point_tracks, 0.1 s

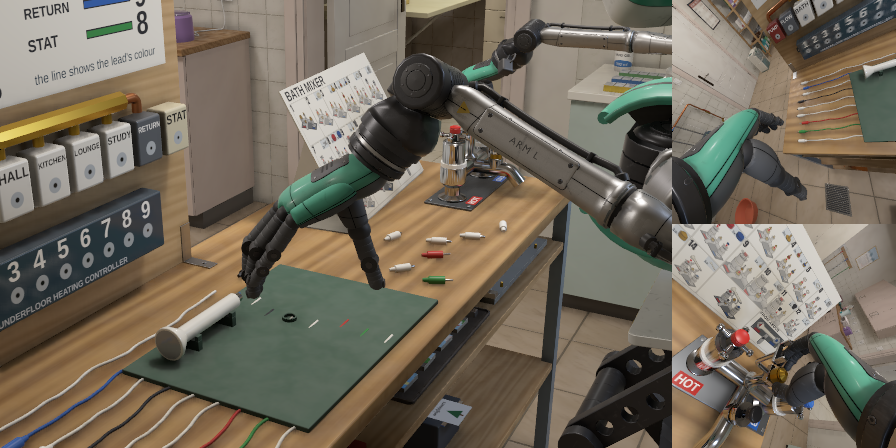R 286 -227 1914, 3 81 58, -90 -23 37, 25, tips 14 27 124, 24 66 125, 6 67 126, -10 41 58, -22 41 52. L -19 53 894, 0 93 37, 100 1 -1, 96, tips 15 12 123, 21 -106 124, 4 -106 125, -13 -107 122, -28 -104 102. Base. Camera 648, 0 -93 -36
0: (474.0, 63.7, 1.844)
1: (480.6, 117.6, 1.906)
2: (460.5, 113.6, 1.922)
3: (0.014, 0.027, 0.124)
4: (0.024, 0.066, 0.125)
5: (0.006, 0.067, 0.126)
6: (-0.010, 0.041, 0.058)
7: (-0.022, 0.041, 0.052)
10: (315.0, 160.6, 0.850)
11: (374.3, 277.1, 0.894)
12: (256.9, 276.2, 0.895)
13: (0.015, 0.012, 0.123)
14: (0.021, -0.106, 0.124)
15: (0.004, -0.106, 0.125)
16: (-0.013, -0.107, 0.122)
17: (-0.028, -0.104, 0.102)
base: (0.000, 0.000, 0.000)

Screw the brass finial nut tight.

0: (479.1, 63.8, 1.848)
1: (481.8, 117.2, 1.914)
2: (459.9, 114.8, 1.918)
3: (0.014, 0.025, 0.124)
4: (0.024, 0.067, 0.125)
5: (0.006, 0.067, 0.125)
10: (314.2, 160.9, 0.850)
11: (373.6, 277.4, 0.894)
12: (256.2, 276.5, 0.895)
